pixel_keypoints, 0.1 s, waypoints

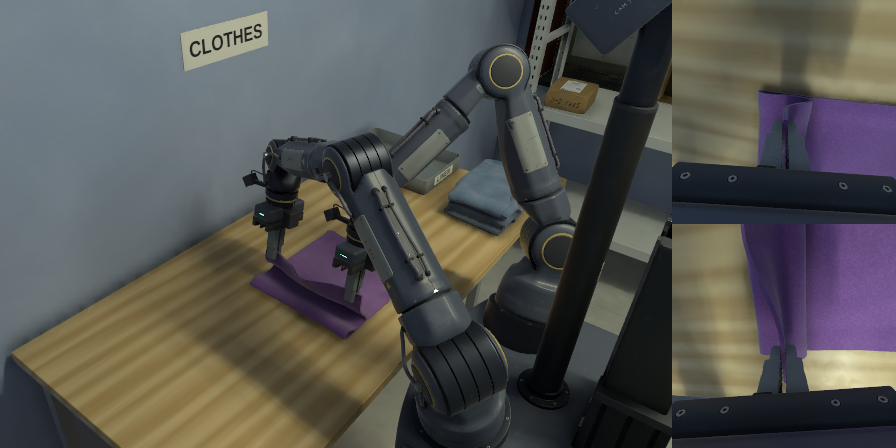R 32 142 1187, -16 90 40, 61 -24 76, 4. L -136 62 1297, -16 90 40, 60 -23 76, 4. Base. Camera 842, 3 -84 -55

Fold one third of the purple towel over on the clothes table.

R528526510513609506521602510 L448468509445540509436545506 B500501500
